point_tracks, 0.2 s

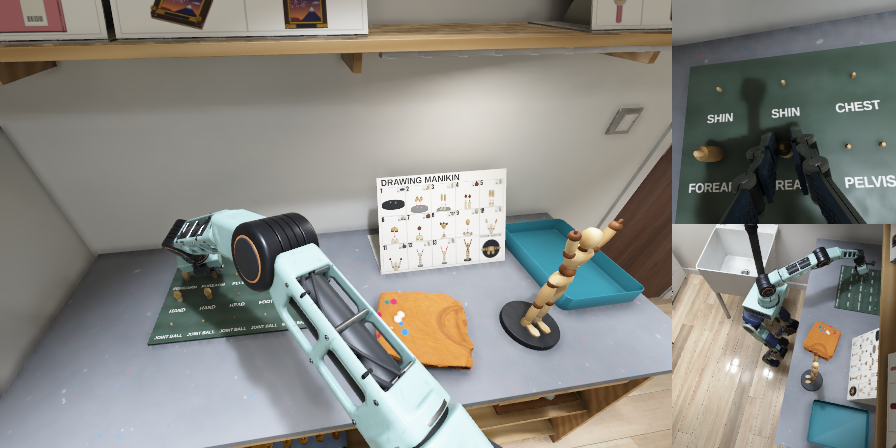R -375 139 899, -15 38 91, 96 -18 24, 16. Base. Head 3 39. Camera 1493, 0 -78 -63
0: (201.9, 257.8, 0.790)
1: (205.8, 269.8, 0.895)
2: (218.2, 267.3, 0.904)
base: (0.000, 0.000, 0.000)
head: (0.050, 0.680)

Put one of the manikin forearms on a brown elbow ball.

0: (199.8, 251.5, 0.773)
1: (207.2, 263.8, 0.881)
2: (214.2, 262.5, 0.885)
head: (0.052, 0.680)
